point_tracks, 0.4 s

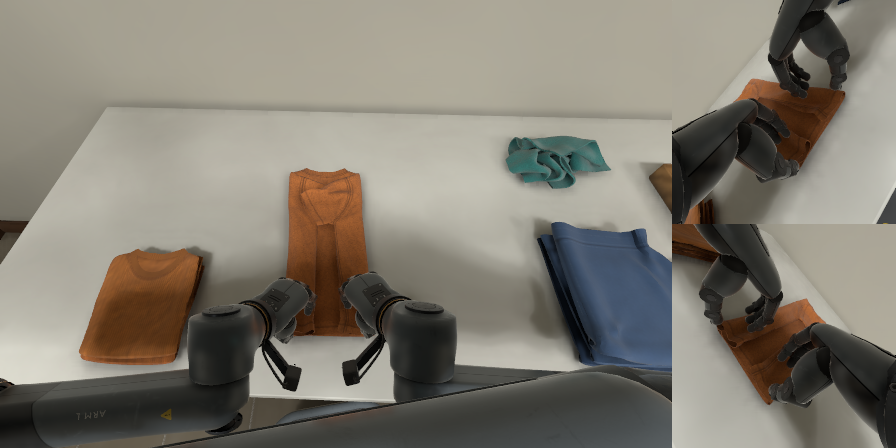R 41 162 587, -1 55 83, -40 -77 50, 37, tips 17 20 123, 26 74 124, 6 74 125, -15 74 121. L -72 175 592, 0 57 82, -44 74 -51, 37, tips 17 -20 124, 26 -74 125, 6 -74 125, -15 -74 121. Base. Head -9 56. Camera 1441, 0 -56 -83
0: (363.2, 287.7, 0.487)
1: (365.1, 328.5, 0.573)
2: (351.1, 299.5, 0.602)
3: (0.017, 0.020, 0.123)
4: (0.026, 0.074, 0.124)
5: (0.006, 0.074, 0.125)
6: (-0.015, 0.074, 0.121)
10: (286.8, 293.6, 0.493)
11: (287.0, 334.2, 0.577)
12: (302.9, 305.9, 0.607)
13: (0.017, -0.020, 0.124)
14: (0.026, -0.074, 0.125)
15: (0.006, -0.074, 0.125)
16: (-0.015, -0.074, 0.121)
base: (0.000, 0.000, 0.000)
head: (-0.157, 0.979)

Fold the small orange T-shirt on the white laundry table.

0: (363.2, 300.5, 0.507)
1: (365.0, 338.7, 0.592)
2: (351.7, 310.1, 0.621)
10: (288.4, 298.0, 0.510)
11: (288.3, 337.1, 0.594)
12: (303.8, 309.1, 0.623)
13: (0.017, -0.019, 0.124)
head: (-0.156, 0.977)
